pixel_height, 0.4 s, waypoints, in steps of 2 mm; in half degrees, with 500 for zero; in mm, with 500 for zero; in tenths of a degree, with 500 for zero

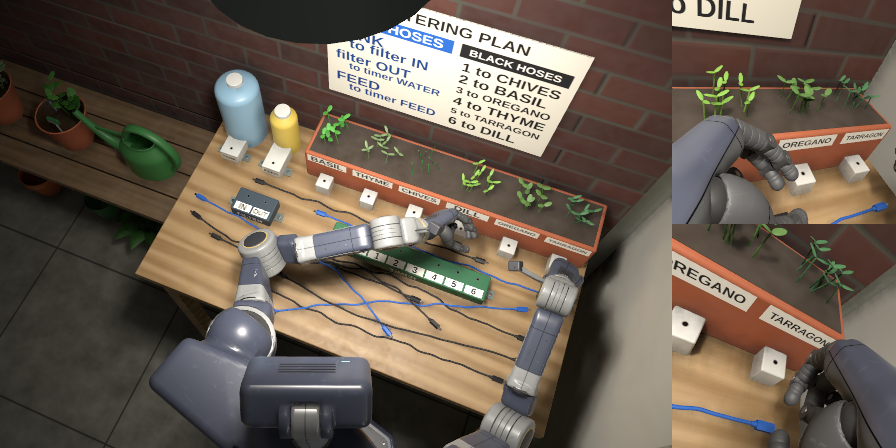R 484 1407 492, 0 100 0, 60 1 80, 12, tips 17 27 106, 18 64 107, 6 43 74, -10 40 66, -21 39 59. L 289 1336 576, 69 65 -32, -41 -1 -91, 23, tips 16 -28 124, 23 -66 125, 6 -66 125, -10 -40 66, -21 -39 59. Base. Camera 2372, -1 91 42, 100 2 0

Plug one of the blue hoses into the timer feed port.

R559296439500500500498t500503499i499501500m500501500r500500499l500499500 L494248510492500484505t499503501i500498501m500498501r500500500l500500501 B500500500
